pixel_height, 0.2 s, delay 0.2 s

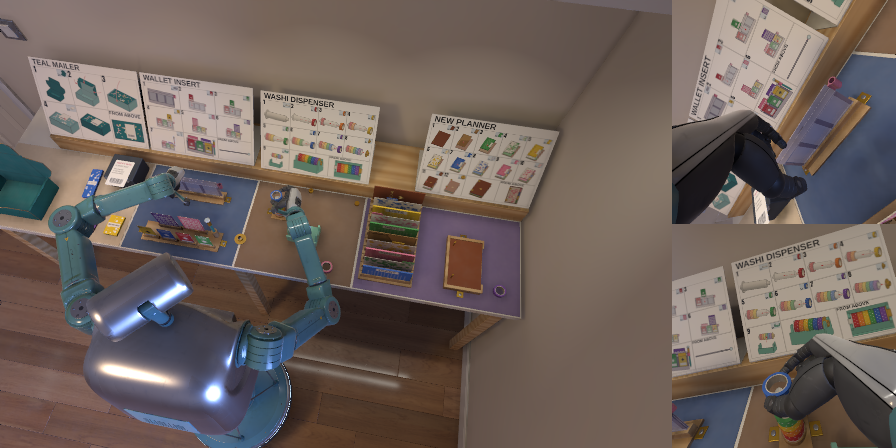R -211 1347 779, -71 57 42, 51 0 86, 22, tips 15 21 124, 15 71 125, 7 45 63. L -572 1316 797, -34 94 6, -18 0 -98, 34, tips 15 -13 125, 15 -80 126, 6 -44 74. Base. Camera 1482, 0 90 44, 100 0 0

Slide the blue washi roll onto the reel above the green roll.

R278199104500500500485t501518496i502483496m500500500 L175186166500500500501t500500500i500500500m500500500 B500500500
